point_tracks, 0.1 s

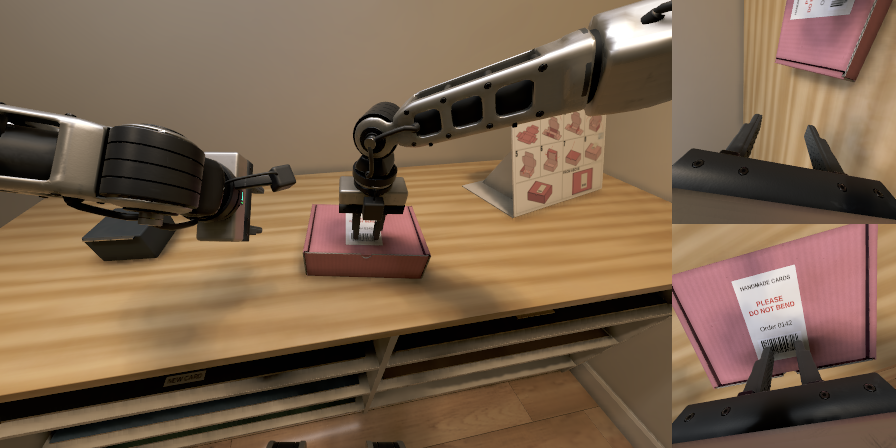R 62 18 458, 0 70 71, 100 2 -3, 30. L -141 -25 392, 3 8 100, -2 100 -8, 60. Base. Head 0 40. Camera 402, 0 -76 -65
0: (371.8, 183.0, 0.373)
1: (352.9, 231.4, 0.459)
2: (377.5, 232.0, 0.458)
10: (216.3, 194.4, 0.272)
11: (253.1, 231.5, 0.389)
12: (255.5, 186.1, 0.395)
base: (0.000, 0.000, 0.000)
head: (0.001, 0.701)

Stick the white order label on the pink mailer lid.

0: (387.3, 166.0, 0.341)
1: (363.7, 221.3, 0.427)
2: (390.1, 221.9, 0.426)
10: (216.1, 194.1, 0.272)
11: (253.1, 231.3, 0.388)
12: (255.4, 185.8, 0.394)
